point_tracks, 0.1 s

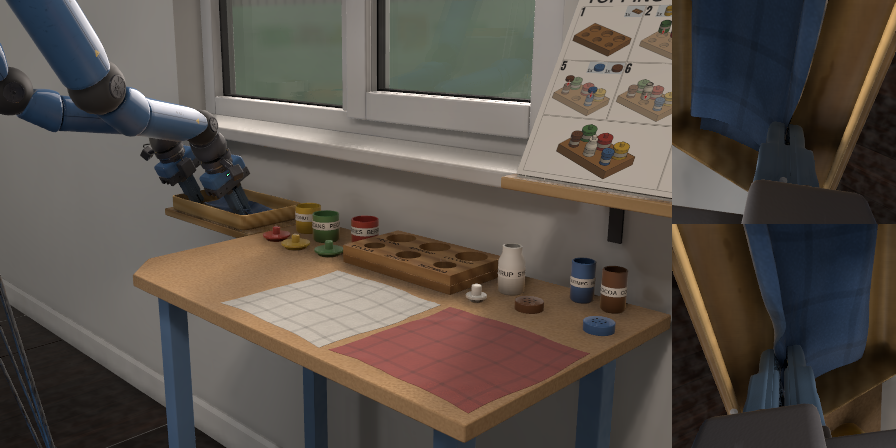R -210 -30 1793, 34 78 53, 64 -60 47, 7. L -338 -63 1927, 35 78 53, -64 61 -47, 2. Base. Camera 447, -1 -97 -25
0: (219.1, 166.3, 1.730)
1: (237.3, 213.5, 1.787)
2: (245.8, 206.2, 1.799)
10: (172.6, 156.3, 1.864)
11: (191.9, 199.7, 1.922)
12: (198.4, 194.4, 1.933)
base: (0.000, 0.000, 0.000)

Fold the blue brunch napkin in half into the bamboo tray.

0: (219.1, 166.4, 1.730)
1: (237.3, 213.5, 1.786)
2: (245.6, 206.4, 1.799)
10: (172.8, 156.4, 1.865)
11: (192.2, 199.7, 1.923)
12: (198.2, 194.8, 1.932)
